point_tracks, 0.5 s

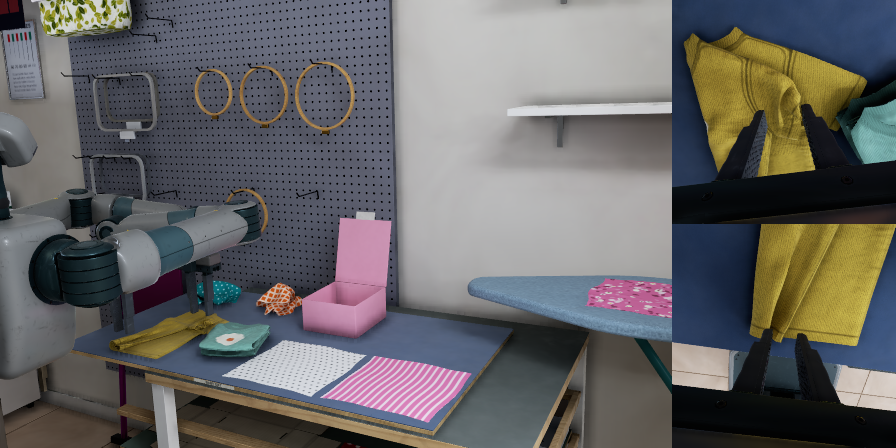R -554 270 1726, 4 98 19, 87 6 -48, 29. L -380 242 1870, 4 98 20, 87 6 -49, 44. Base. Camera 657, -4 -98 -20
0: (118.2, 282.2, 1.703)
1: (116.4, 325.1, 1.738)
2: (129.8, 327.6, 1.714)
10: (197.3, 267.7, 1.847)
11: (209.6, 310.1, 1.855)
12: (192.2, 307.3, 1.886)
base: (0.000, 0.000, 0.000)

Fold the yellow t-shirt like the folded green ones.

0: (117.8, 293.8, 1.713)
1: (116.0, 336.3, 1.748)
2: (129.3, 339.0, 1.725)
10: (197.9, 276.4, 1.852)
11: (210.4, 318.6, 1.859)
12: (193.0, 315.8, 1.891)
